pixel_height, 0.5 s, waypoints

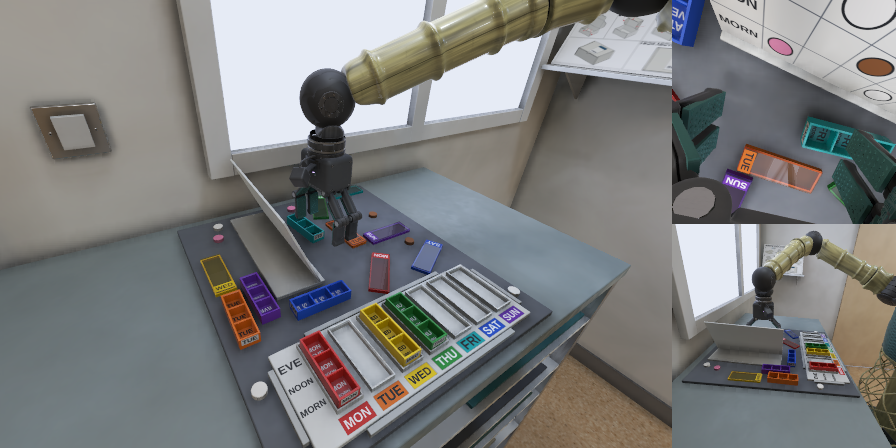R -8 333 522, 0 100 -1, -63 1 78, 105. Base. Camera 398, 2 53 85, 100 -4 0

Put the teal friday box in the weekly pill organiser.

R303213053501497501500 B500500500
